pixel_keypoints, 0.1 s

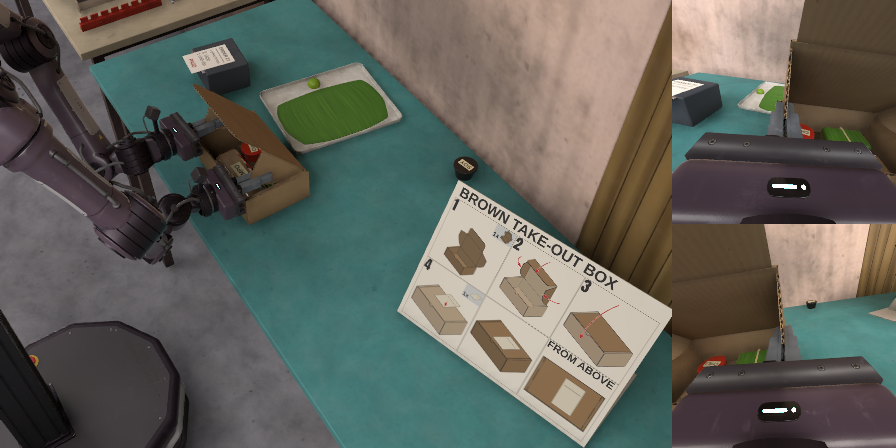R -149 -102 1577, 86 -38 33, 50 69 -52, 2. L -264 -234 1691, 82 -43 38, 57 61 -55, 2. Base. Camera 1254, 0 -64 -77

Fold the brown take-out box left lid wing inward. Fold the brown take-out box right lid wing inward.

R376464505427427501429434503 L335380504383350502381344500 B500500500
